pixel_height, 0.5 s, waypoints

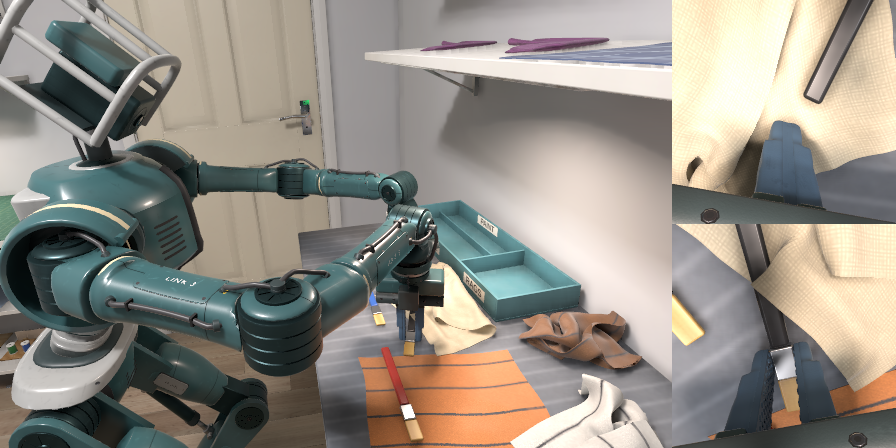R 98 483 631, 1 100 2, 97 0 -23, 17. L 142 483 799, 17 97 -15, -98 18 3, 0. Base. Camera 498, -3 39 92, 100 7 0

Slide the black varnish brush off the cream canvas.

R410335018500497500494 L417282013500500500501 B500500500
